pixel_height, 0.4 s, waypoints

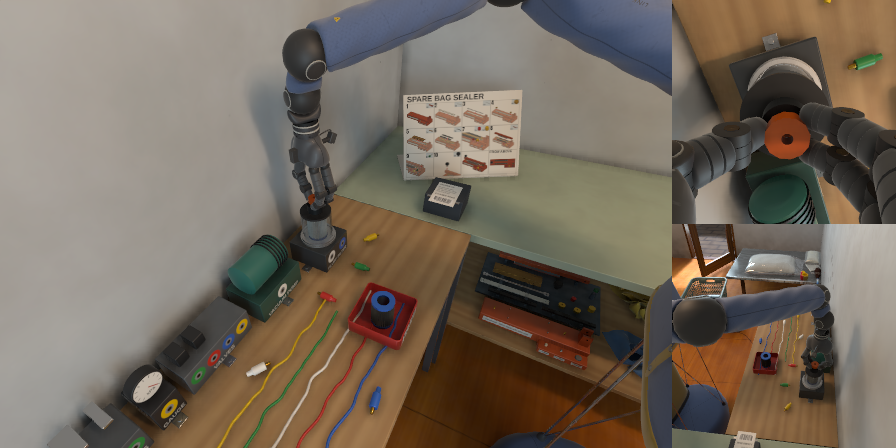R -81 525 734, 1 100 -1, 64 -1 -77, 22, tips 0 -23 176, 15 21 178, -15 22 178. Camera 725, -3 64 76, 100 5 0

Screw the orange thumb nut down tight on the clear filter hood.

R313196201501593500486t500515494i500487495m500486495
